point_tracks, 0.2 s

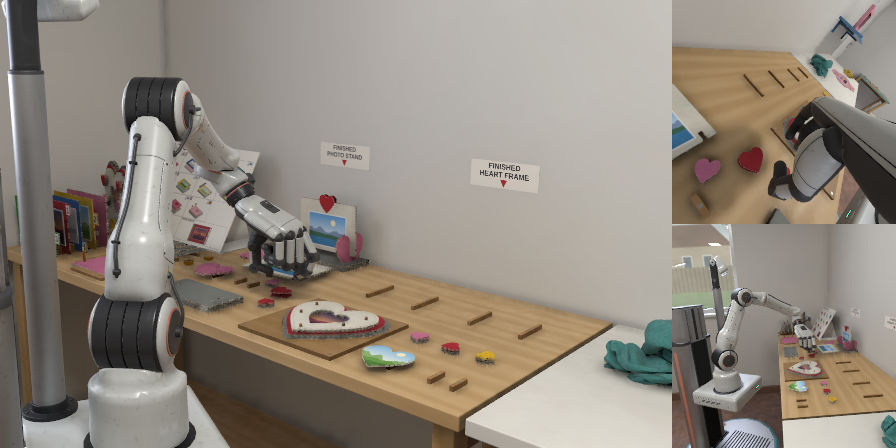R -115 121 1682, 3 97 22, 93 5 -36, 29, tips 23 32 154, 23 102 157, 9 62 105, -14 57 93, -30 55 84. Base. Camera 1310, 1 -98 -21
0: (279.7, 224.8, 1.656)
1: (272.1, 277.4, 1.691)
2: (292.3, 279.2, 1.674)
3: (0.023, 0.032, 0.154)
4: (0.023, 0.102, 0.157)
5: (0.009, 0.062, 0.105)
6: (-0.014, 0.057, 0.093)
7: (-0.030, 0.055, 0.084)
base: (0.000, 0.000, 0.000)

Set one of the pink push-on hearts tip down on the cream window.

0: (275.6, 220.6, 1.706)
1: (268.6, 271.5, 1.743)
2: (286.9, 273.9, 1.721)
4: (0.023, 0.102, 0.156)
5: (0.009, 0.062, 0.104)
7: (-0.030, 0.056, 0.085)
